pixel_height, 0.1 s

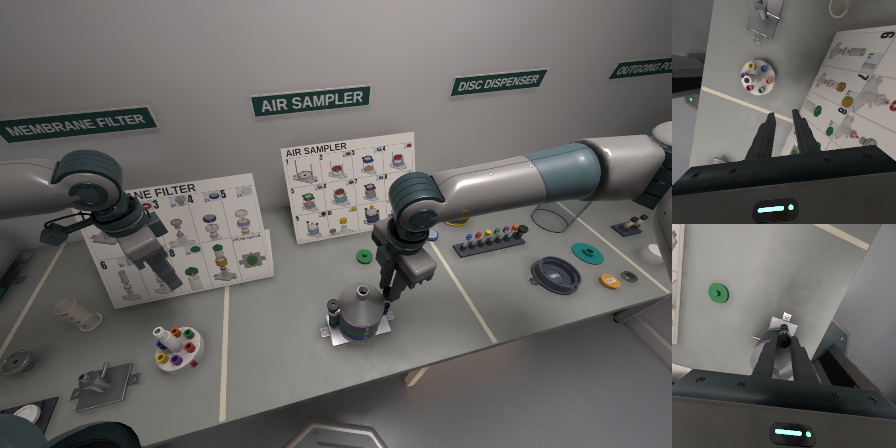R 119 525 297, 0 100 0, 44 0 -90, 24. L -357 497 310, 0 100 0, -69 0 72, 31. Base. Camera 674, 0 73 69, 100 0 0

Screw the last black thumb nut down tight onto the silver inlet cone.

R389288149500579500487 L170276178500500500500 B500500500
